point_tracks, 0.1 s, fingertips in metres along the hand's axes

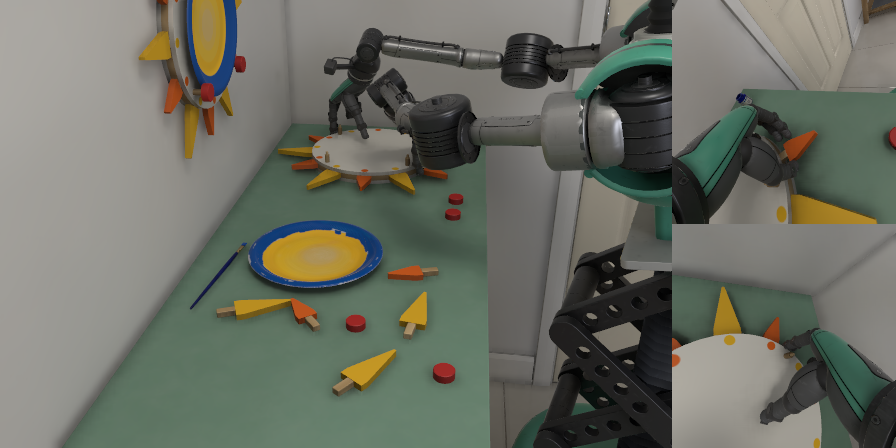R 29 -215 1639, 16 93 32, -61 -17 78, 96, tips 15 -12 123, 23 99 126, 7 106 125, -10 40 66, -21 39 60. L 199 -124 1494, 5 87 49, -78 34 -53, 37, tips 15 -21 124, 24 -70 125, 6 -74 125, -10 -40 65, -22 -39 59. Base. Camera 603, -3 -89 -46
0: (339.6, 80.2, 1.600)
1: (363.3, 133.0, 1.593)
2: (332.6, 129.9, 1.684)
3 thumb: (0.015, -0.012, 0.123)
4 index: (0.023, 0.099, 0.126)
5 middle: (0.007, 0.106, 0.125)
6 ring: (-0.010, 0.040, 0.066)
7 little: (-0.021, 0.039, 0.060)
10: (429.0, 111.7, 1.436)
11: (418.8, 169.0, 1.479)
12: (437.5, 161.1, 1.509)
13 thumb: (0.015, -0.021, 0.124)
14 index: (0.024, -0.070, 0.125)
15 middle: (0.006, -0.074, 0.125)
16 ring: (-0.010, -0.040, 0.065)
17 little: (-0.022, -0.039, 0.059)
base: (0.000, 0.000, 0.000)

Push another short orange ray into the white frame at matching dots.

0: (339.6, 80.7, 1.600)
1: (363.5, 133.4, 1.593)
2: (332.8, 130.5, 1.683)
4 index: (0.024, 0.103, 0.125)
5 middle: (0.007, 0.107, 0.125)
6 ring: (-0.010, 0.040, 0.065)
10: (433.5, 113.3, 1.427)
11: (425.3, 169.7, 1.475)
12: (440.0, 164.1, 1.496)
13 thumb: (0.016, -0.031, 0.122)
14 index: (0.023, -0.063, 0.124)
15 middle: (0.006, -0.070, 0.124)
16 ring: (-0.010, -0.040, 0.063)
17 little: (-0.021, -0.040, 0.056)
